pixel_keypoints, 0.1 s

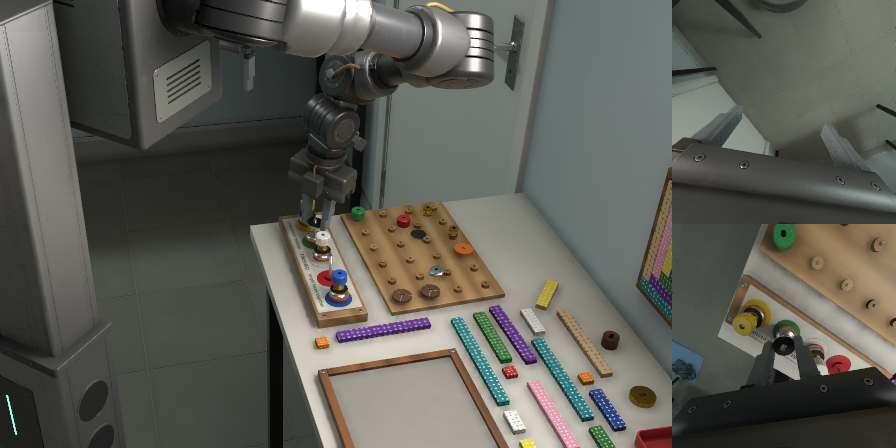R -36 -9 1661, -13 79 60, 86 39 -32, 28. L -231 -302 1904, -3 82 57, -88 -30 37, 110. Camera 1010, 3 -82 -57

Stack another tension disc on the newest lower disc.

R487414502475492499485499504 L386198500
